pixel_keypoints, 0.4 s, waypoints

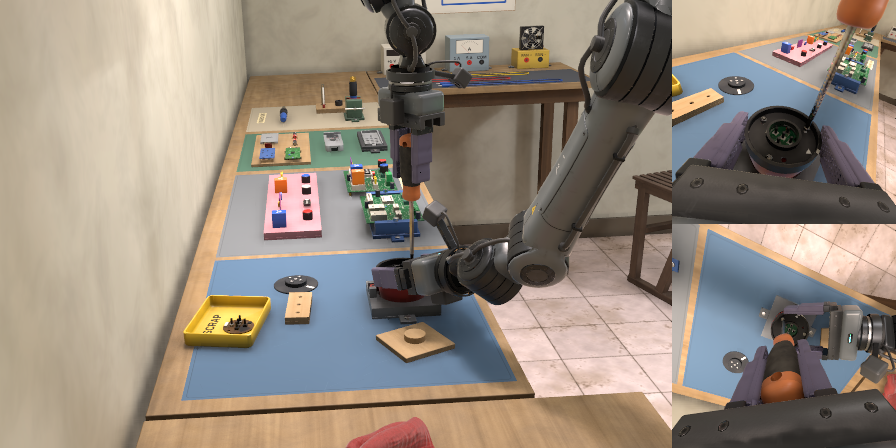R 112 -79 1228, 4 95 32, 59 24 -77, 33. L 104 70 1249, -47 4 88, 86 -21 47, 81. Base. Camera 544, -4 -94 -33

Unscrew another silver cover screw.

R571307502560425490586426513 L613568500591557498543578502 B500500500
